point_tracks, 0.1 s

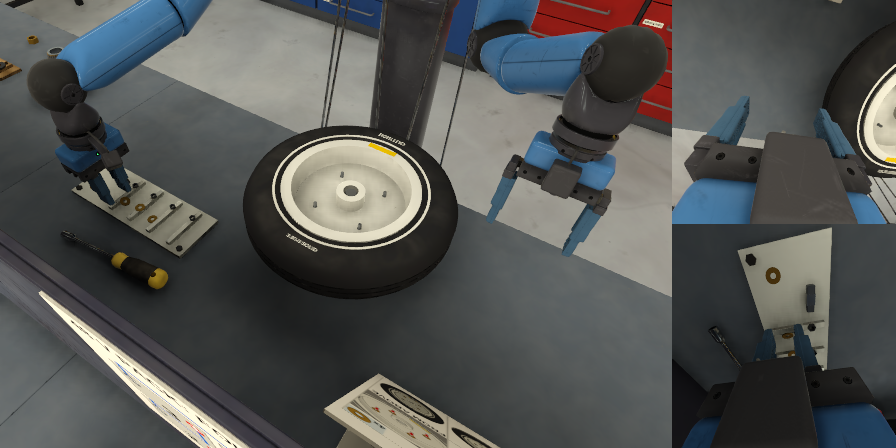R -413 -62 812, -2 63 78, 53 -65 54, 29. L 267 5 595, -16 78 61, -85 -42 32, 94. Base. Camera 638, 3 -63 -77
0: (86.6, 139.7, 0.719)
1: (102.8, 197.8, 0.799)
2: (123.9, 182.0, 0.826)
10: (573.6, 149.4, 0.521)
11: (490.3, 209.4, 0.613)
12: (573.0, 244.9, 0.577)
base: (0.000, 0.000, 0.000)

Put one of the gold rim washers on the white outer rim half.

0: (87.7, 139.4, 0.717)
1: (103.8, 197.7, 0.797)
2: (125.0, 181.9, 0.824)
10: (573.5, 149.3, 0.521)
11: (490.2, 209.3, 0.613)
12: (573.0, 244.8, 0.577)
